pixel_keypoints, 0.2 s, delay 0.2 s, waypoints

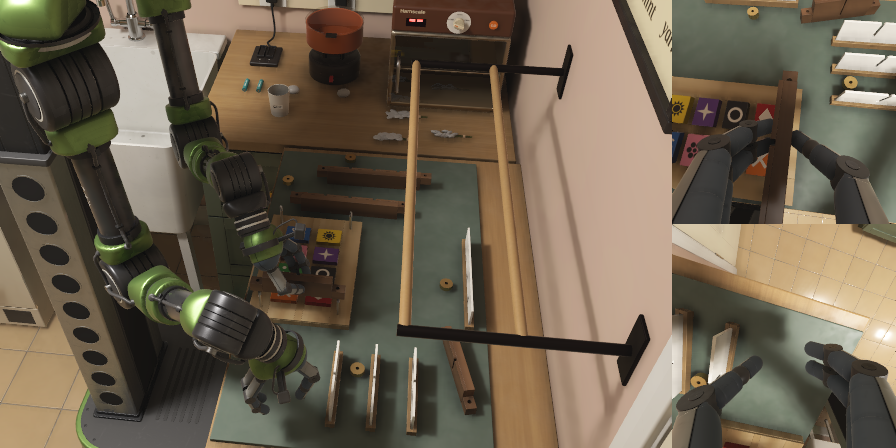R -91 288 1159, -1 72 69, -96 18 -20, 46, tips 0 -32 145, 12 31 146, -12 31 147. L -69 107 1301, 50 61 61, -8 74 -67, 14, tips 0 14 145, 12 -17 146, -12 -17 146. Base. Camera 1091, 1 -72 -69

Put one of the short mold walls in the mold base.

R441693500466748501425764499t500500500i500500500m500499499 L428537505462599510463586502t500477489i500522491m500522490 B500500500
